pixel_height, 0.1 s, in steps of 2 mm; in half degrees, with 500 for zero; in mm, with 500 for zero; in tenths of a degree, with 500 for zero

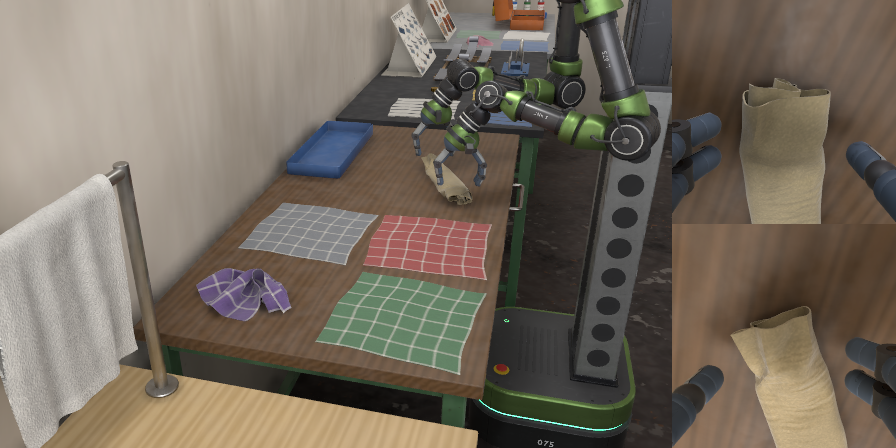R 277 683 1844, 0 100 0, 100 0 3, 79, tips 0 -49 146, 12 47 147, -12 47 147. L 311 683 1617, 0 100 0, -100 0 0, 81, tips 0 50 145, 12 -48 147, -12 -49 146. Base. Camera 1585, -1 45 89, 100 3 0

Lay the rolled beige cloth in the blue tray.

R434156442500497500500t500500500i500500500m500500500 L460185441500497500501t500500500i500500500m500500500 B500500500
